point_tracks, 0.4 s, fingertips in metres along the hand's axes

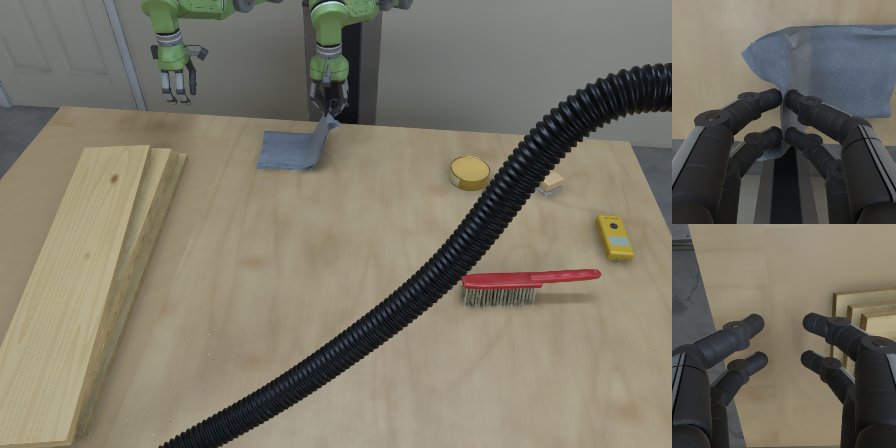R -404 -341 1397, 1 70 72, -11 71 -69, 31, tips 19 -23 147, 18 23 146, -18 23 147, -18 -23 147. L -16 -298 1351, 0 69 72, -100 -7 7, 0, tips 18 7 147, 18 -9 148, -18 -8 147, -18 8 147. Camera 1784, 0 -69 -72
0: (171.9, 51.8, 1.311)
1: (185.2, 88.8, 1.415)
2: (179.2, 99.2, 1.380)
3 thumb: (0.019, -0.023, 0.147)
4 index: (0.018, 0.023, 0.146)
5 middle: (-0.018, 0.023, 0.147)
6 ring: (-0.018, -0.023, 0.147)
10: (328.2, 63.8, 1.264)
11: (325.0, 106.2, 1.352)
12: (332.7, 106.6, 1.351)
13 thumb: (0.018, 0.007, 0.147)
14 index: (0.018, -0.009, 0.148)
15 middle: (-0.018, -0.008, 0.147)
16 ring: (-0.018, 0.008, 0.147)

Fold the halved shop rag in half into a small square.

0: (171.9, 51.7, 1.311)
1: (185.2, 88.8, 1.415)
2: (179.2, 99.2, 1.380)
5 middle: (-0.018, 0.022, 0.147)
6 ring: (-0.018, -0.022, 0.147)
10: (322.5, 59.9, 1.259)
11: (319.6, 102.7, 1.346)
12: (327.4, 103.1, 1.345)
13 thumb: (0.018, -0.020, 0.131)
14 index: (0.018, 0.029, 0.122)
15 middle: (-0.018, 0.029, 0.122)
16 ring: (-0.018, -0.028, 0.123)
